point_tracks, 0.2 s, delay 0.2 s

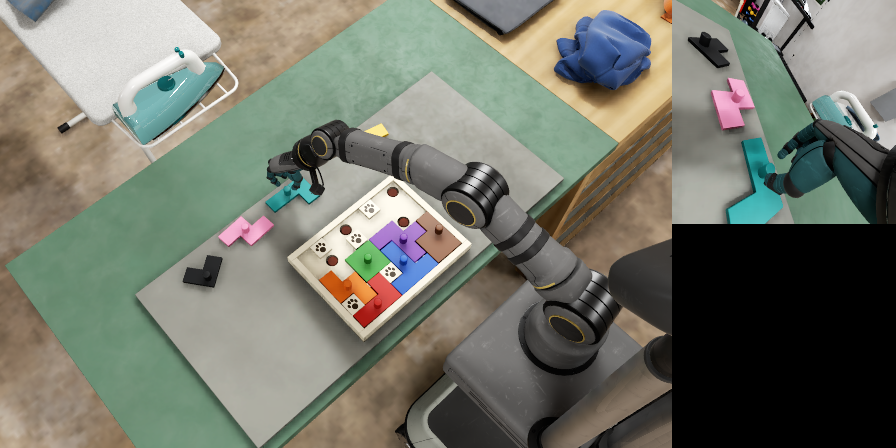R -107 -84 1478, 3 46 89, -96 -23 15, 14, tips 13 21 104, 13 58 105, 6 36 62. Base. Camera 1323, -3 -46 -89
0: (279.0, 152.4, 1.371)
1: (292.2, 185.2, 1.475)
2: (277.3, 181.8, 1.480)
3: (0.013, 0.021, 0.104)
4: (0.013, 0.058, 0.105)
5: (0.006, 0.036, 0.062)
base: (0.000, 0.000, 0.000)

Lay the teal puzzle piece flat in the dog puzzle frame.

0: (280.5, 156.3, 1.385)
1: (293.5, 188.7, 1.488)
2: (278.5, 185.2, 1.494)
3: (0.013, 0.020, 0.104)
4: (0.013, 0.057, 0.105)
